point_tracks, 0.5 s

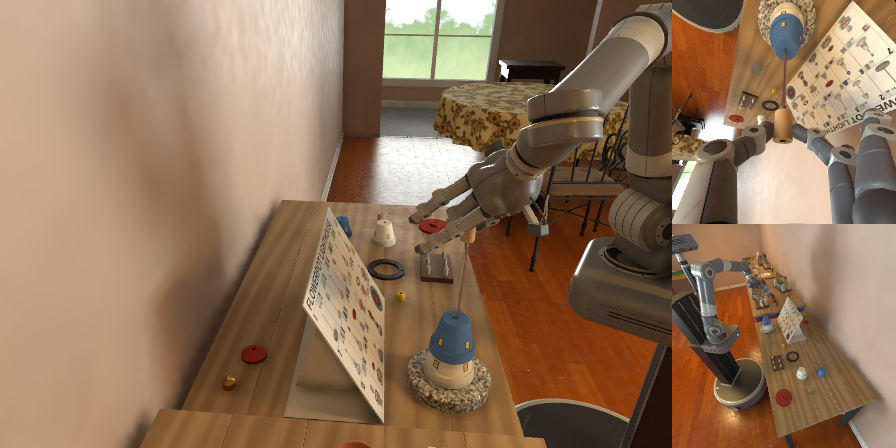R 239 -1 890, -22 49 84, -94 14 -32, 19, tips 0 -24 175, 30 108 170, 0 19 177, -30 94 176. Base. Camera 759, 1 -90 -43
0: (503.2, 184.9, 0.789)
1: (478.7, 220.6, 0.897)
2: (460.0, 223.8, 0.884)
3: (0.000, -0.024, 0.175)
4: (0.030, 0.108, 0.170)
5: (0.000, 0.019, 0.177)
6: (-0.030, 0.094, 0.176)
base: (0.000, 0.000, 0.000)

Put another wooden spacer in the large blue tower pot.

0: (502.4, 188.2, 0.792)
1: (474.4, 224.1, 0.897)
2: (462.7, 226.1, 0.889)
3: (0.000, -0.015, 0.172)
5: (0.000, 0.006, 0.173)
